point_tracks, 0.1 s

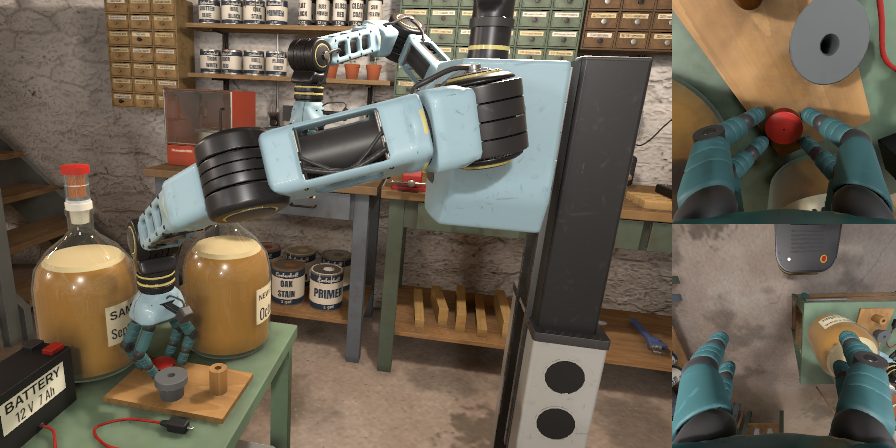R -61 -121 1007, -4 96 27, -20 26 -95, 112, tips 19 -66 131, 19 66 131, -19 66 131, -19 -66 131. L -300 233 822, -4 96 27, -65 18 -74, 36, tips 19 25 131, 19 -27 131, -19 -26 132, -19 27 131. Base. Camera 487, 4 -96 -27
0: (307.4, 106.8, 0.975)
1: (313.5, 161.2, 1.069)
2: (297.2, 170.1, 0.945)
3: (0.019, -0.066, 0.131)
4: (0.019, 0.066, 0.131)
5: (-0.019, 0.066, 0.131)
6: (-0.019, -0.066, 0.131)
10: (156.4, 294.2, 0.790)
11: (145.1, 365.0, 0.802)
12: (175.3, 352.3, 0.843)
13: (0.019, 0.025, 0.131)
14: (0.019, -0.027, 0.131)
15: (-0.019, -0.026, 0.132)
16: (-0.019, 0.027, 0.131)
base: (0.000, 0.000, 0.000)

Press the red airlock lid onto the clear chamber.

10: (156.8, 296.5, 0.791)
11: (147.8, 366.1, 0.806)
12: (173.2, 355.4, 0.841)
13: (0.019, 0.020, 0.131)
14: (0.019, -0.022, 0.131)
15: (-0.019, -0.020, 0.132)
16: (-0.019, 0.021, 0.131)
